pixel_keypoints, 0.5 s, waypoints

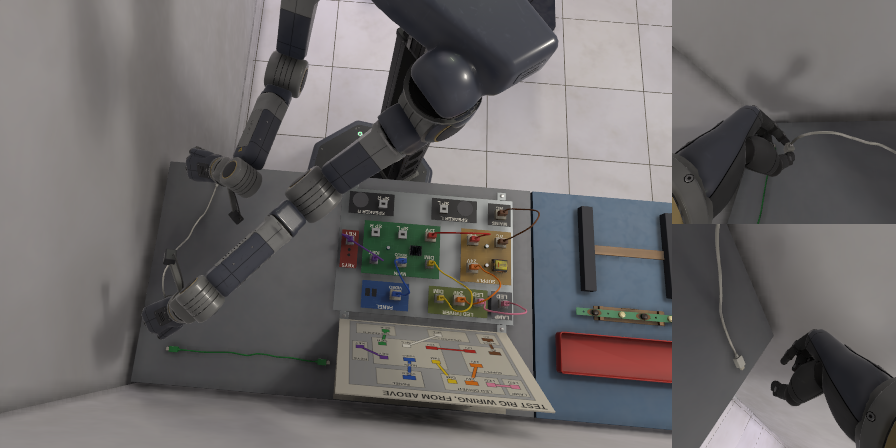R -317 -152 1180, -2 -35 94, -100 3 -1, 18, tips 15 24 124, 15 69 125, 6 43 74, -10 40 66, -21 39 60. L -379 190 1064, -9 8 99, 90 -42 11, 3, tips 15 -33 124, 16 -58 126, 6 -44 66, -10 -41 58, -22 -41 53. Base. Camera 1206, 1 -24 -97

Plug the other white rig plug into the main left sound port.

R370455546386430538375430538t500500500i500499500m500500500r500500500l500500500 L319631500338620500331625501t501493498i501507498m500500501r500500500l500500500 B500500500
